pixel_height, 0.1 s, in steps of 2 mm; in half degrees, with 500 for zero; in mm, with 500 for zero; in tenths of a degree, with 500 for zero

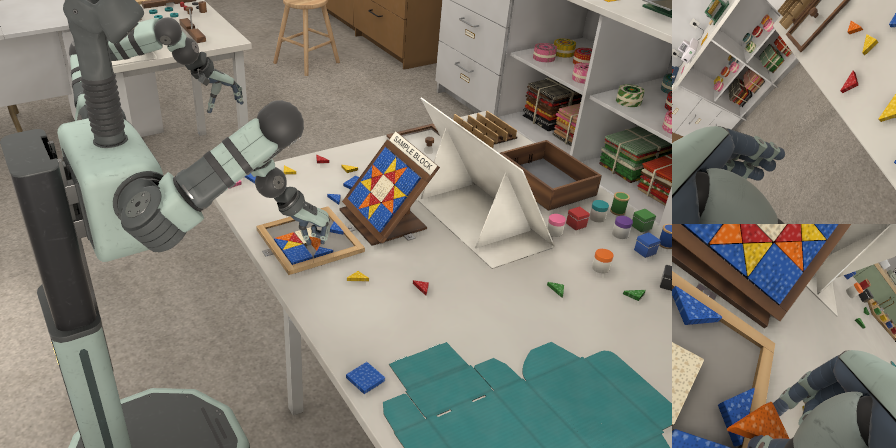R -45 1018 1385, 1 100 0, 100 -1 6, 10, tips 13 23 105, 13 56 106, 6 37 56, -9 35 50. L -307 879 1832, -1 100 0, -79 -1 -62, 81, tips 13 10 103, 18 -89 104, 3 -89 105, -11 -90 102. Base. Camera 1929, 0 57 82, 100 0 0

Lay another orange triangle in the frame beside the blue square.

R311239449500500500490t500506499i501495499m500500500r500500500 L224104525500500500500 B500500500
